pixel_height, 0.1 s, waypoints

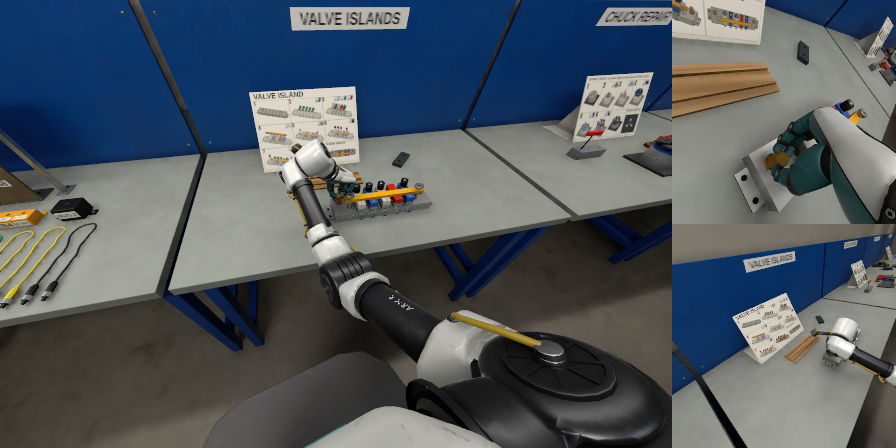R 16 502 583, 0 100 0, 71 0 70, 13, tips 13 32 124, 23 59 125, 6 61 125, -10 43 56, -22 42 51. Base. Head -23 46. Camera 571, 1 74 67, 100 -2 0

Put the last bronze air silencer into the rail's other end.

R337194071500527499487t503520493i498488496m500492496r500500500l500500500 B500501500
